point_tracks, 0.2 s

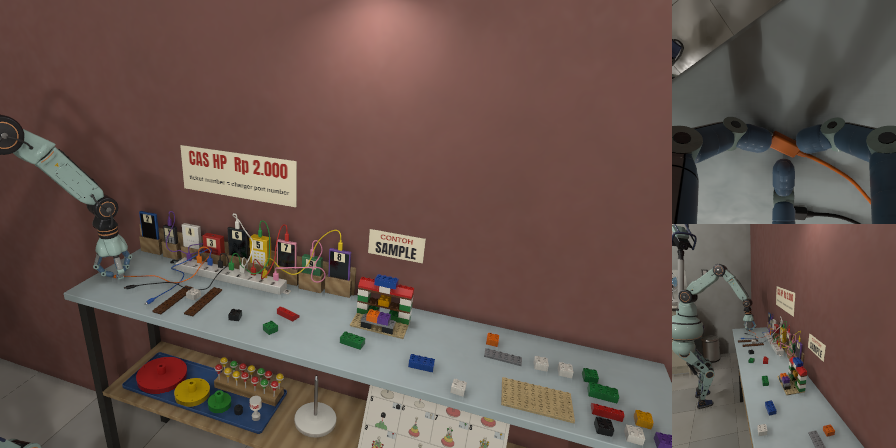R -731 173 1614, 1 91 41, 99 -7 14, 23, tips 0 -19 133, 17 10 132, -17 9 133. Base. Camera 829, 4 -92 -39
0: (109.8, 242.6, 1.565)
1: (110.1, 275.3, 1.611)
2: (123.5, 274.3, 1.616)
3: (0.000, -0.019, 0.133)
4: (0.017, 0.010, 0.132)
5: (-0.017, 0.009, 0.133)
base: (0.000, 0.000, 0.000)

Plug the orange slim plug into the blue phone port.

0: (109.8, 243.6, 1.566)
1: (110.3, 276.1, 1.612)
2: (123.6, 275.1, 1.618)
3: (0.000, -0.019, 0.132)
4: (0.017, 0.010, 0.133)
5: (-0.017, 0.010, 0.133)
